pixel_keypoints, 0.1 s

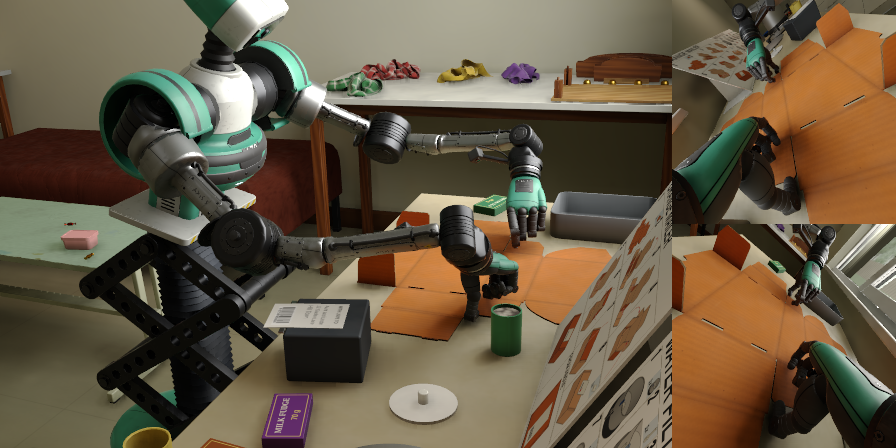R 244 141 1254, 13 90 43, 55 -42 72, 31, tips 15 15 107, 16 79 107, 6 43 75, -10 40 66, -21 39 60. L 357 44 1501, 3 97 23, 23 -23 95, 32, tips 16 -14 107, 16 -79 107, 6 -43 75, -10 -40 66, -21 -39 60. Base. Camera 1311, -6 -94 -34

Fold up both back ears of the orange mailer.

R642522501639627503651606500t501500500i500500500m500500499r500500500l500500500 L679437496677523493677531497t500499499i500500500m500499500r500500500l499500500 B500500500
